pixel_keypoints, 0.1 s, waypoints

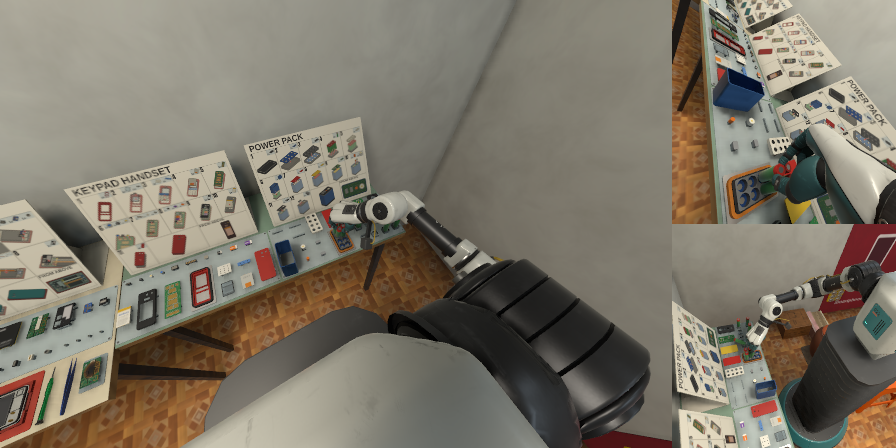R 12 14 739, -8 41 91, -93 -37 8, 6, tips 15 32 124, 15 61 125, 6 45 62, -10 43 56, -22 42 50. Base. Head -29 54. Camera 1506, 0 -58 -82

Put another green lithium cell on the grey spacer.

R506480509504506508500504507t501508497i501492498m500500500r500499500l500500501 B500501500 E501500
